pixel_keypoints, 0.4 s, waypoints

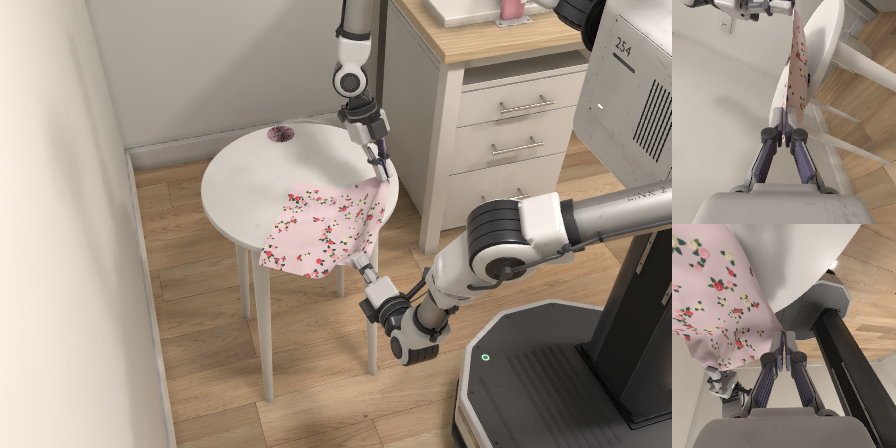R 100 -110 1479, 33 83 46, 80 -50 33, 1. L 49 74 1358, -40 -60 69, 37 59 72, 2. Camera 1662, 0 -72 -70

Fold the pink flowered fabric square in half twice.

R536372513549447517559437518 L558629510532571510529559507
